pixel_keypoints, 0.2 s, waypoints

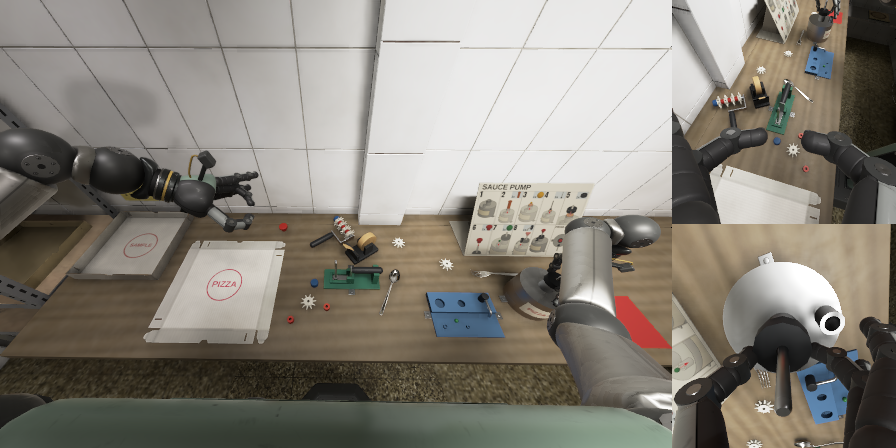R 683 171 693, 0 66 75, -25 73 -64, 46, tips 0 -33 145, 23 77 145, 0 30 146, -23 78 145. L -186 -30 505, 79 25 55, 21 74 -64, 29, tips 0 25 129, 23 -101 130, 0 -22 131, -23 -103 129. Base. Camera 1652, 0 -65 -76

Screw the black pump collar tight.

R752549499715570492721592506t500521495i500501500m500467488r500500500 L357453500417493496418466504t500501500i500499499m500500500r500501501 B500500500
